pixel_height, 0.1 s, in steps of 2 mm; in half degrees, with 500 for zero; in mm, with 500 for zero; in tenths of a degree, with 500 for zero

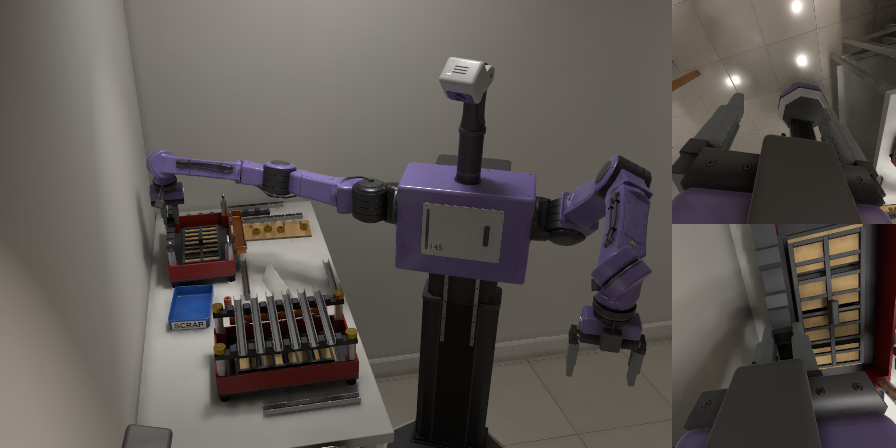R -512 945 1861, -5 97 25, 98 0 19, 22. L 469 813 976, 0 100 0, -96 0 27, 94. Base. Camera 1975, 0 46 89, 100 1 0

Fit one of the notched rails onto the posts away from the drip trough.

R171219513500500500478 L600371581 B500500500
